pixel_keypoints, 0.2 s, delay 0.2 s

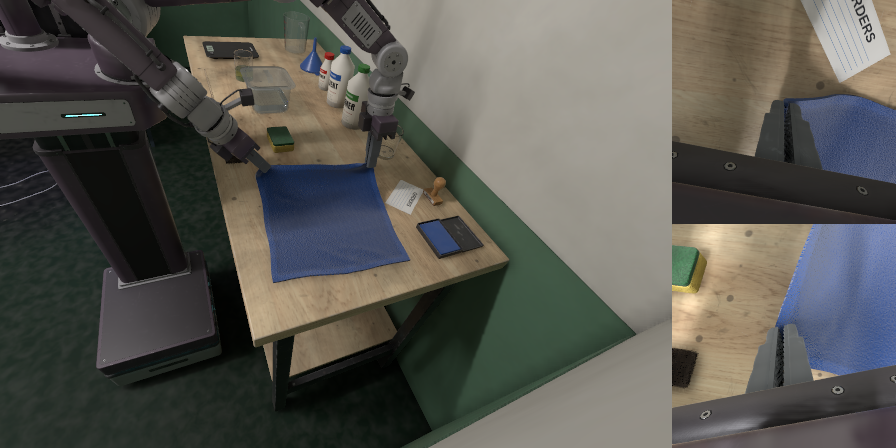R -177 -143 752, 32 30 90, 68 58 -44, 4. L 94 -169 838, -7 70 71, 32 69 -65, 4. Camera 574, 15 -67 -73

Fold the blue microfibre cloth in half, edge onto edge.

R402358406430413411435424398 L556346401549416416547411410
